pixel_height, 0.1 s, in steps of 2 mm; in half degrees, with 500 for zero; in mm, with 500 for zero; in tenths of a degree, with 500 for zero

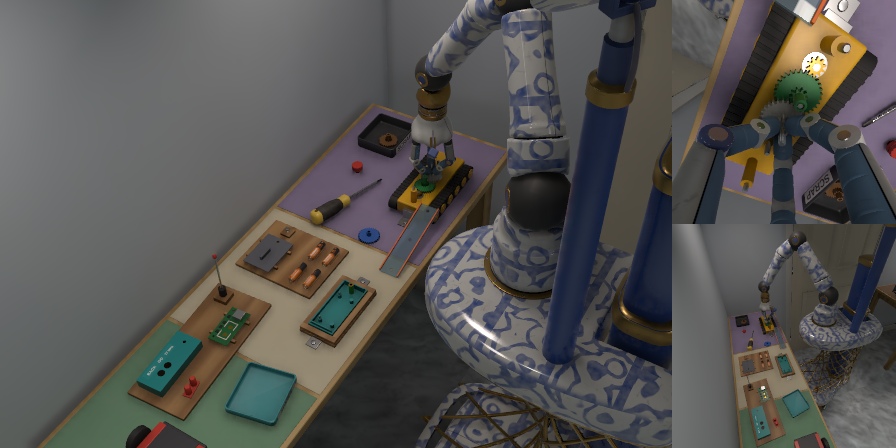R 134 1268 1441, 0 100 0, -84 0 55, 5, tips 0 -12 146, 10 4 146, -8 4 146. Base. Camera 2102, -4 70 71, 100 6 0

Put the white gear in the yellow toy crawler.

R430166417500498500501t500499500i501500500m499501500
